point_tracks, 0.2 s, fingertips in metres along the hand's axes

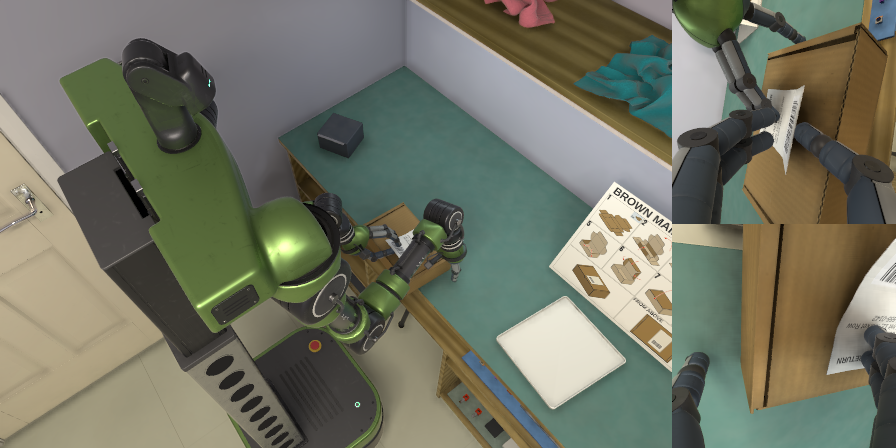R 282 98 1493, -13 29 95, -68 -72 13, 126, tips 0 -75 145, 12 75 146, -12 75 146. L 156 61 1468, 90 16 40, -35 80 48, 16, tips 0 18 145, 12 -16 146, -12 -16 146. Base. Camera 2121, -11 -56 -82
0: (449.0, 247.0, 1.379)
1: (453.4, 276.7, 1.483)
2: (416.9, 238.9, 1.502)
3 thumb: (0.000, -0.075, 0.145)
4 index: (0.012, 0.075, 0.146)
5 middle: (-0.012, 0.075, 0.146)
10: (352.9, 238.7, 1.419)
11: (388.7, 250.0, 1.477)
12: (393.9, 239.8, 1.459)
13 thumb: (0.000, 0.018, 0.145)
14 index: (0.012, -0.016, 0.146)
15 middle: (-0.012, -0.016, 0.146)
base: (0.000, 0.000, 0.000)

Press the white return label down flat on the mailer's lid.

0: (448.3, 247.6, 1.383)
1: (452.6, 277.0, 1.485)
2: (418.1, 241.6, 1.507)
3 thumb: (0.000, -0.074, 0.145)
4 index: (0.012, 0.061, 0.151)
5 middle: (-0.012, 0.063, 0.151)
10: (356.9, 233.9, 1.414)
11: (389.1, 249.7, 1.478)
12: (395.6, 239.5, 1.464)
13 thumb: (0.000, 0.017, 0.145)
14 index: (0.012, -0.016, 0.147)
